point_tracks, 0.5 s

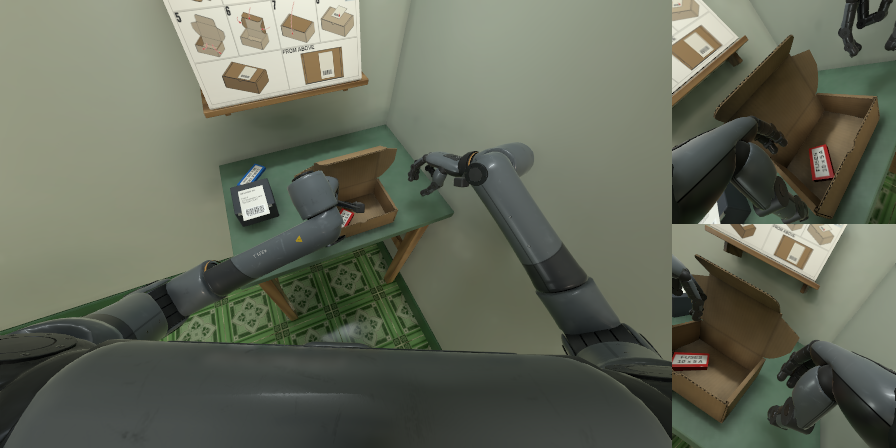R 235 -113 666, -25 48 84, -40 -84 36, 36, tips 17 20 124, 26 73 125, 6 73 124, -13 40 67. L -16 -45 643, 2 51 86, -8 86 -50, 78, tips 17 1 124, 28 -94 125, 6 -94 125, -13 -40 67. Base. Head 2 58. Camera 1445, 0 -53 -85
0: (445.9, 151.7, 0.565)
1: (423.8, 190.8, 0.655)
2: (413.3, 175.2, 0.676)
3: (0.017, 0.020, 0.124)
4: (0.026, 0.073, 0.125)
5: (0.006, 0.073, 0.124)
6: (-0.013, 0.040, 0.067)
10: (327.2, 176.7, 0.540)
11: (327.5, 222.0, 0.618)
12: (330.7, 192.1, 0.668)
13: (0.017, 0.001, 0.124)
14: (0.028, -0.094, 0.125)
15: (0.006, -0.094, 0.125)
16: (-0.013, -0.040, 0.067)
base: (0.000, 0.000, 0.000)
head: (0.032, 1.016)

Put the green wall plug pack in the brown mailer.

0: (445.9, 151.7, 0.565)
1: (423.8, 190.9, 0.655)
2: (413.2, 175.2, 0.676)
10: (305.6, 182.6, 0.530)
11: (315.3, 227.4, 0.609)
12: (306.8, 197.9, 0.657)
16: (-0.013, -0.041, 0.066)
head: (0.030, 1.015)
